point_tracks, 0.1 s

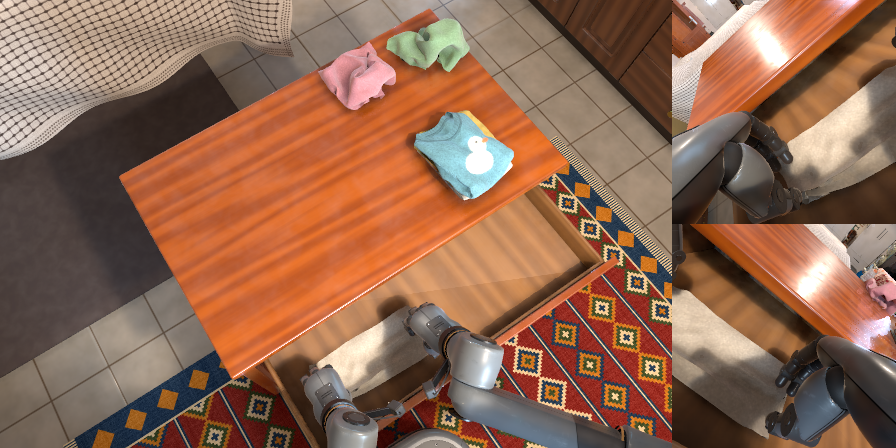R 174 231 1108, 6 43 90, -52 -76 39, 29, tips 17 24 124, 26 70 124, 6 70 125, -15 70 121. L -4 327 1070, 6 42 91, 53 76 -38, 29, tips 16 -24 123, 26 -70 125, 6 -70 125, -15 -70 121. Base. Camera 1834, -1 -36 -93
0: (426.5, 322.2, 1.000)
1: (428.7, 348.3, 1.099)
2: (414.3, 327.7, 1.118)
3: (0.017, 0.024, 0.124)
4: (0.026, 0.070, 0.124)
5: (0.006, 0.070, 0.125)
6: (-0.015, 0.070, 0.121)
10: (328.6, 381.7, 0.962)
11: (339.6, 402.8, 1.061)
12: (326.1, 380.6, 1.080)
13: (0.016, -0.024, 0.123)
14: (0.026, -0.070, 0.125)
15: (0.006, -0.070, 0.125)
16: (-0.015, -0.070, 0.121)
base: (0.000, 0.000, 0.000)

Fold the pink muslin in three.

0: (427.4, 318.2, 0.984)
1: (429.3, 344.8, 1.083)
2: (413.9, 322.6, 1.103)
3: (0.017, 0.023, 0.124)
4: (0.026, 0.071, 0.124)
5: (0.006, 0.071, 0.125)
6: (-0.015, 0.071, 0.121)
10: (327.2, 379.6, 0.946)
11: (338.2, 401.1, 1.045)
12: (323.8, 377.2, 1.065)
13: (0.017, -0.023, 0.123)
14: (0.026, -0.071, 0.125)
15: (0.006, -0.072, 0.125)
16: (-0.015, -0.072, 0.121)
